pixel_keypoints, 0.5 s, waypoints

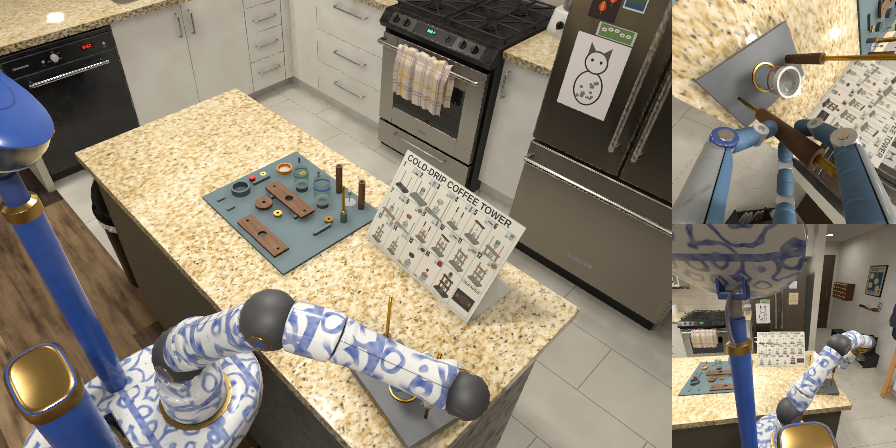R 200 309 1075, 0 17 99, 49 -86 15, 20, tips 0 -17 146, 17 12 147, -13 9 145. Base. Camera 1163, 0 -73 -68

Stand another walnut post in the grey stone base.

R604770551590762547595745545t500501499i493496496m506498498 B500500500
